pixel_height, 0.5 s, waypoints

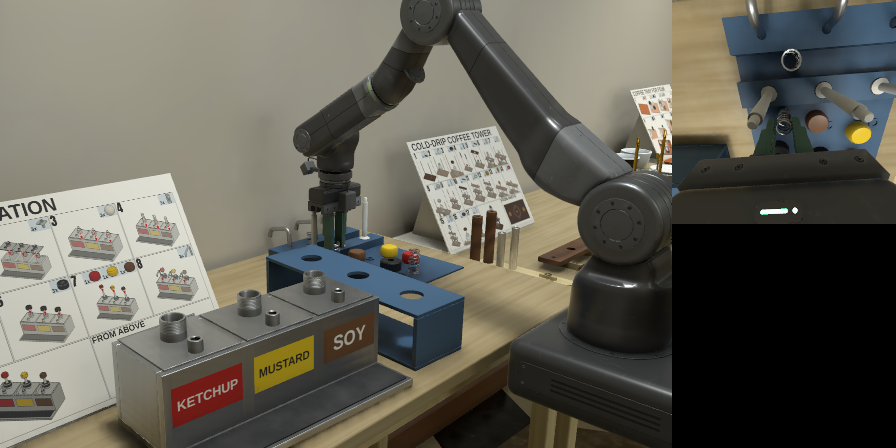R 1 449 1425, 0 100 0, 68 0 73, 22. Base. Camera 503, 0 28 96, 100 -1 0

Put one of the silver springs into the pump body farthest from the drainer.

R328210130500500500497
